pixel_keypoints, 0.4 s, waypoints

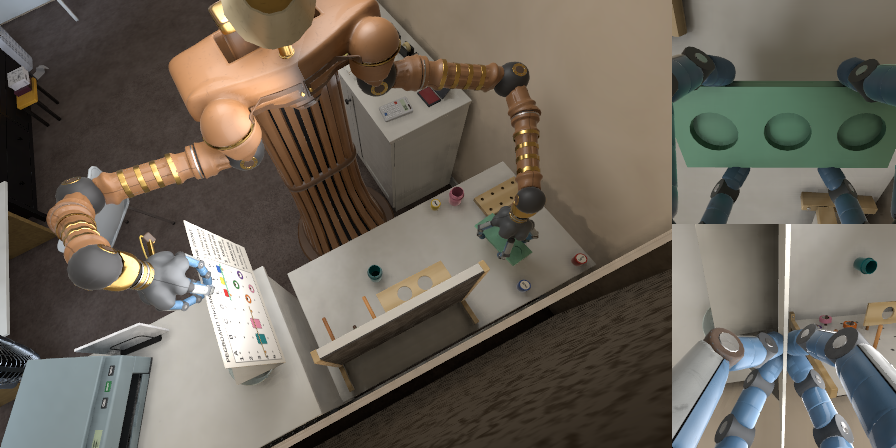R -335 161 868, 35 29 89, 89 18 -41, 3, tips 0 -11 178, 12 0 178, 0 12 179, -11 -1 178. L 624 51 1282, 14 43 89, 97 14 -21, 120, tips 0 72 179, 69 3 179, -4 -68 179, -68 -4 178. Base. Camera 2141, -17 -40 -90

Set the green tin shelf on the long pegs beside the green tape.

R331582499366591497370593501t502516490i480489487m489482489r521505486 L644494452652517463617521445t500489499i484487498m514513498r513514498 B500500500
